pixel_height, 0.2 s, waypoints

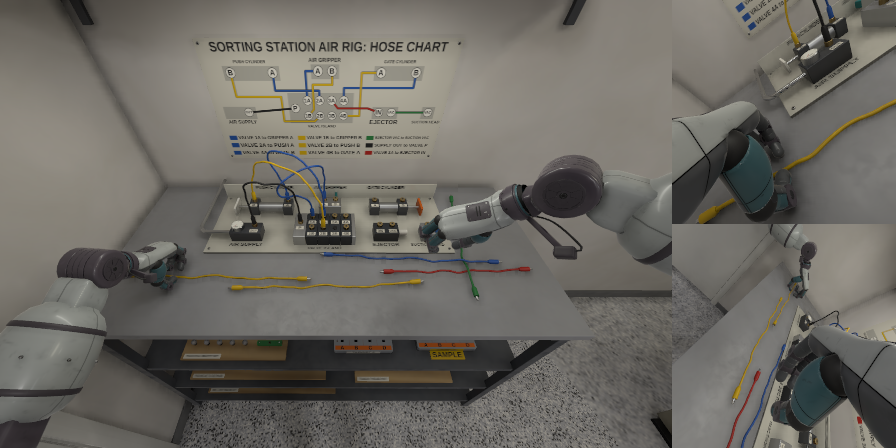R 257 469 406, 6 93 36, -100 3 9, 29, tips 22 33 153, 34 83 154, 9 83 154. L -472 667 452, 1 100 6, -4 6 -100, 9, tips 24 -37 133, 26 -79 135, 9 -54 93. Base. Head 0 45. Camera 666, 0 71 71, 100 0 0

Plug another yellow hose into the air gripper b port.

R445243196500500500501t500499500i500501500m500501500 L177275000500500500501t500500500i500501500m499499500
